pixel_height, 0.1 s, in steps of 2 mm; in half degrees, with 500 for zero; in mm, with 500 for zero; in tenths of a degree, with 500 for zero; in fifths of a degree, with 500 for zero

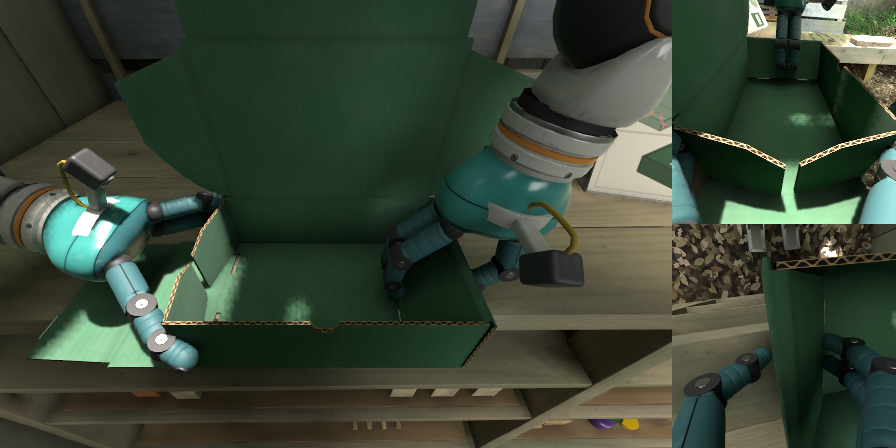R 106 234 167, -16 99 1, -99 -17 5, 47, tips 0 -20 146, 12 43 147, -12 44 146. L -105 216 178, 94 34 -4, -4 0 -100, 126, tips 0 93 134, 12 -88 138, -12 -84 140. Base. Head 0 42. Camera 1041, 0 67 74, 100 0 0

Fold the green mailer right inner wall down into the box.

R442284403500500504494t500506500i500499500m500499500 L231264412500500500500t500493504i500505503m500506503 B500500500
